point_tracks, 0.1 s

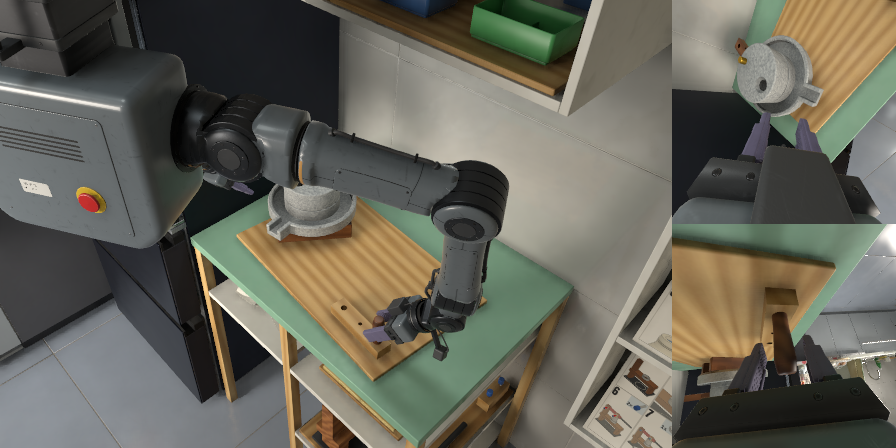R 91 223 1294, -61 27 74, -52 57 -63, 52. L -204 -103 1408, 48 30 82, -37 92 -12, 38. Base. Camera 1125, 1 -74 -67
0: (415.5, 316.4, 1.204)
1: (384.0, 313.6, 1.317)
2: (368.4, 336.0, 1.271)
10: (216.9, 160.5, 1.309)
11: (244.6, 191.0, 1.404)
12: (254.1, 168.7, 1.411)
base: (0.000, 0.000, 0.000)

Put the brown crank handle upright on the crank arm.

0: (415.6, 318.1, 1.208)
1: (380.0, 321.2, 1.308)
2: (373.1, 331.1, 1.287)
10: (217.0, 160.4, 1.309)
11: (244.8, 191.0, 1.404)
12: (254.2, 168.7, 1.411)
